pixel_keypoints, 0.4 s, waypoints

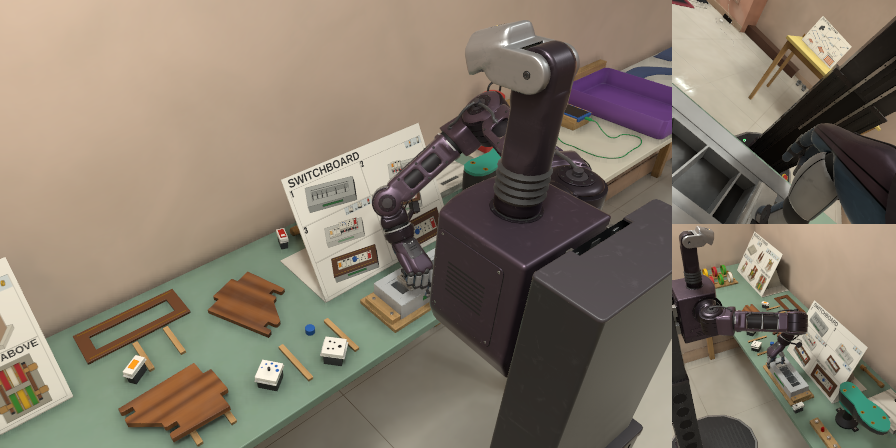R 178 133 1243, 1 79 62, 61 49 -63, 38, tips 13 5 104, 12 73 105, 5 37 62, -9 34 55, -18 33 50. Base. Camera 1713, -2 -80 -60

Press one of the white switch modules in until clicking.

R584526502572580499588598502t499503501i500500500m500500500r500500500l500500500 B500500500
